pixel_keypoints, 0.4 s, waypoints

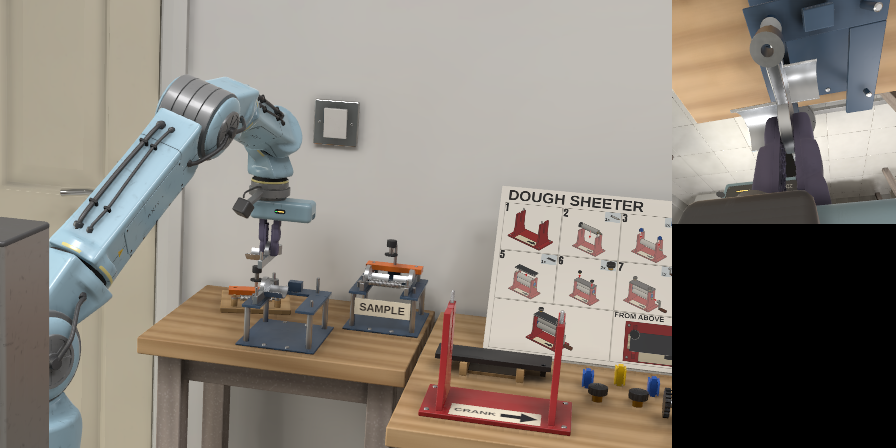R -117 40 1907, -6 97 21, 98 10 -19, 7. Camera 604, 6 -98 -21

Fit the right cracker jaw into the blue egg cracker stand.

R475449493465552493477553494
